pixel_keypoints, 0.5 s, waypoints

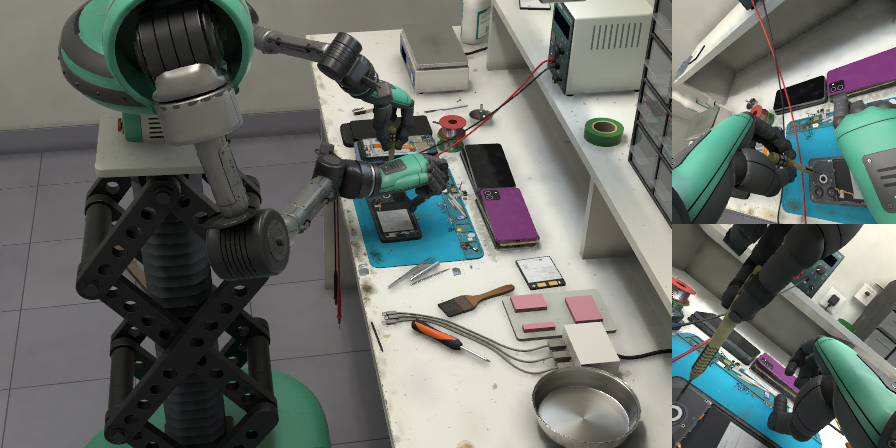R 173 -50 1918, 59 53 61, 74 -66 -15, 15, tips 17 26 106, 17 68 108, 7 44 74, -10 40 66, -21 39 59. L 99 -146 1943, -1 80 59, -82 33 -46, 5, tips 15 -37 124, 24 -56 125, 7 -57 125, -10 -41 60, -22 -40 54. Base. Camera 1888, -1 -81 -58

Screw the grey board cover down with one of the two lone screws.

R555400498587468498602443498t500499500i500500500m500500500r500500500l500500500 L557290499549380501557374500t502496499i499503500m500502499r500500501l501500501 B500500500
